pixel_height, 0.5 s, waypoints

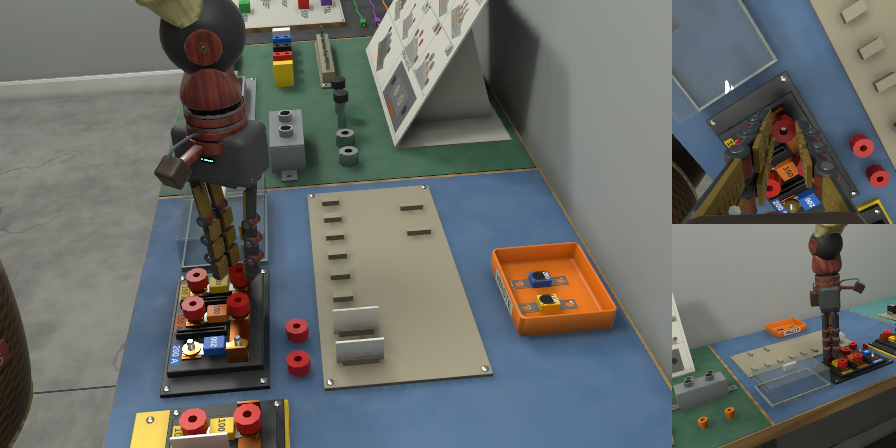R -138 523 679, 0 100 0, 91 0 -42, 23. Camera 583, -2 57 82, 100 4 0

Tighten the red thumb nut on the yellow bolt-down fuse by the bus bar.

R237259059500636501495
